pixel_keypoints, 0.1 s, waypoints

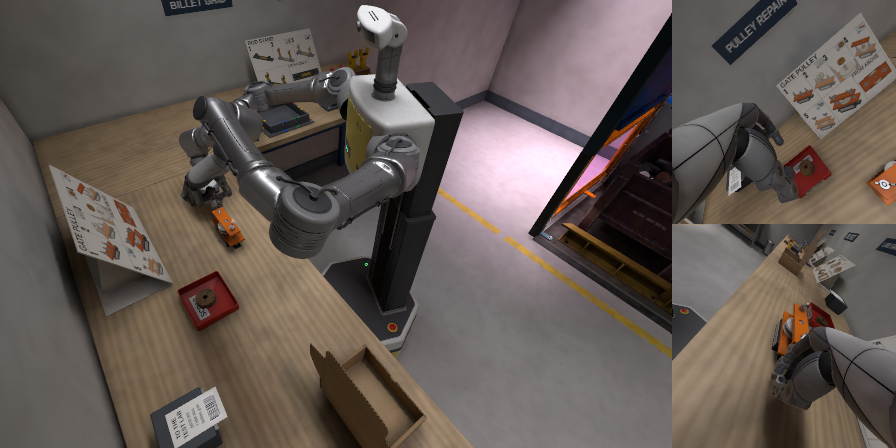R -441 -76 1284, -5 70 72, 40 67 -63, 10, tips 17 38 133, 26 65 135, 7 64 134, -11 44 65. L -325 -57 899, -5 70 72, 86 -34 39, 22, tips 15 -24 122, 17 -78 124, 7 -47 80, -11 -44 71. Base. Camera 938, 4 -70 -72

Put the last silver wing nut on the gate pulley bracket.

R373419483379457481379462486t500509497i498496498m500497499r500501498 L364409500384461502365471499t500500500i500501500m500500500r500500500 B500500500
